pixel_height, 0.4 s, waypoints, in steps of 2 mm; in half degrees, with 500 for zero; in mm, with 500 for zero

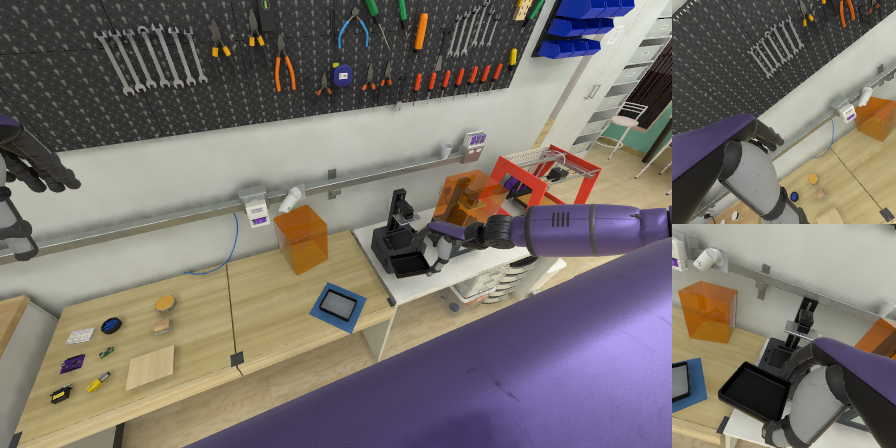R 361 839 673, -27 96 -7, -21 2 98, 96, tips 27 21 218, 41 143 219, 11 143 219, -18 75 98, -39 74 89. L -543 322 374, 0 100 0, 36 0 -93, 168, tips 26 19 216, 37 -182 218, 7 -183 219, -22 -184 213, -49 -181 180. Camera 1788, 0 69 72, 100 0 0

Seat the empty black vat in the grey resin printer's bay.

R436247484502485499485t502526497i499487499m500486497r500501499l501500500 L045208733
